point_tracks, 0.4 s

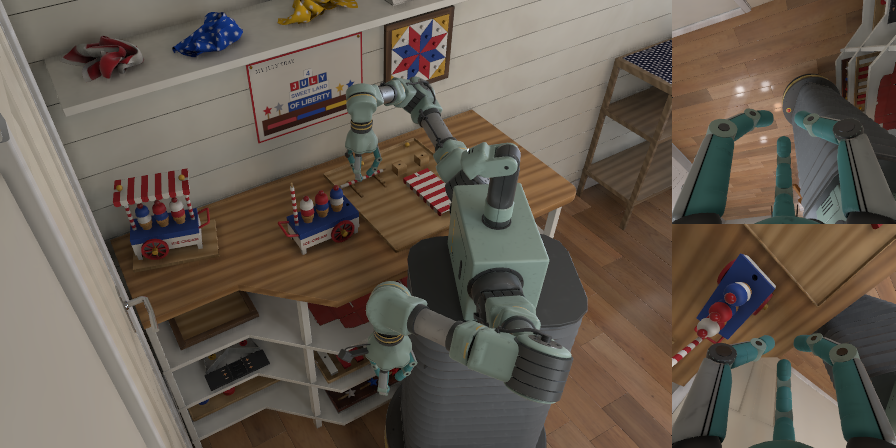R 75 -150 1783, 3 77 64, 70 44 -56, 27, tips 0 -21 147, 19 11 147, -18 11 146. L 110 324 1283, 5 73 68, -70 -46 55, 30, tips 0 23 147, 20 -11 146, -20 -12 147. Base. Camera 1395, -4 -73 -68
0: (360.5, 136.5, 1.706)
1: (355.0, 168.5, 1.796)
2: (366.6, 174.8, 1.770)
3: (0.000, -0.021, 0.147)
4: (0.019, 0.011, 0.147)
5: (-0.018, 0.011, 0.146)
10: (387.8, 342.7, 1.202)
11: (378.3, 369.6, 1.297)
12: (395.9, 383.9, 1.270)
13: (0.000, 0.023, 0.147)
14: (0.020, -0.011, 0.146)
15: (-0.020, -0.012, 0.147)
base: (0.000, 0.000, 0.000)

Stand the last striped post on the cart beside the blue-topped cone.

0: (344.2, 125.7, 1.805)
1: (340.8, 157.4, 1.892)
2: (345.1, 164.7, 1.856)
3: (0.000, -0.022, 0.147)
5: (-0.019, 0.011, 0.147)
10: (387.6, 342.3, 1.202)
11: (378.1, 369.2, 1.298)
12: (395.8, 383.5, 1.270)
14: (0.020, -0.011, 0.147)
